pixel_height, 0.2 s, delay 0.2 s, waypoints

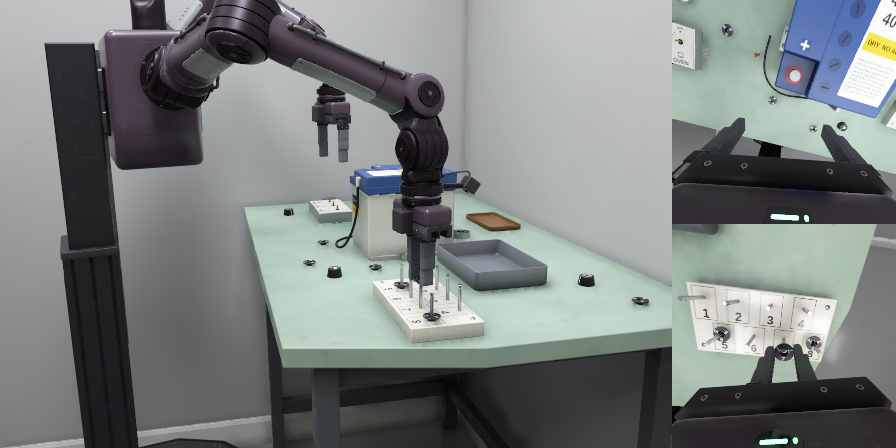R 131 321 995, 0 100 0, 39 0 -92, 27. L -11 178 1489, 0 100 0, 38 0 -92, 110. Base. Camera 403, -1 23 97, 100 2 0

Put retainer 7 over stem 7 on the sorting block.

R419288058501500500490 L332153226500500500500 B500500500
